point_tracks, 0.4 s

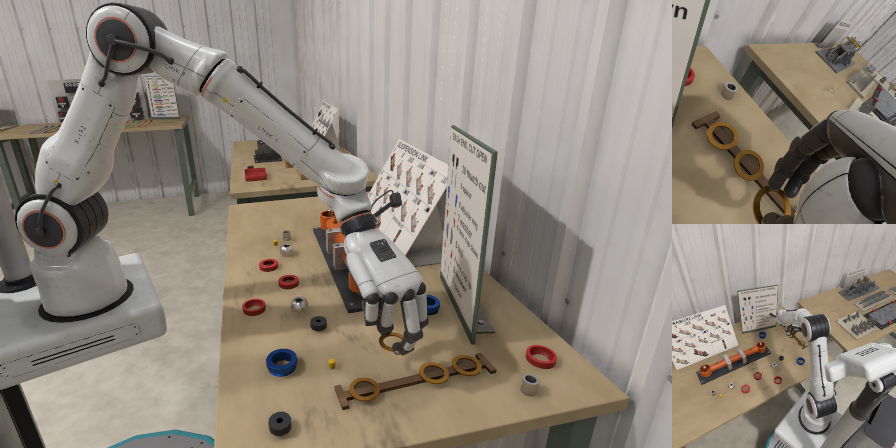R 105 197 757, 3 93 37, 52 31 -80, 27, tips 22 43 176, 34 88 178, 9 93 179, -14 60 81, -31 59 73. Base. Camera 549, -3 -92 -38
0: (395.2, 273.5, 0.712)
1: (385.4, 325.7, 0.776)
2: (401.6, 339.0, 0.738)
3: (0.022, 0.043, 0.176)
4: (0.034, 0.088, 0.178)
5: (0.009, 0.093, 0.179)
6: (-0.014, 0.060, 0.081)
7: (-0.031, 0.059, 0.073)
base: (0.000, 0.000, 0.000)

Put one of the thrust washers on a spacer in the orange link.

0: (378.9, 231.5, 0.799)
1: (371.4, 283.8, 0.854)
2: (384.3, 288.9, 0.835)
3: (0.022, 0.056, 0.173)
4: (0.033, 0.085, 0.176)
5: (0.008, 0.084, 0.176)
6: (-0.015, 0.061, 0.080)
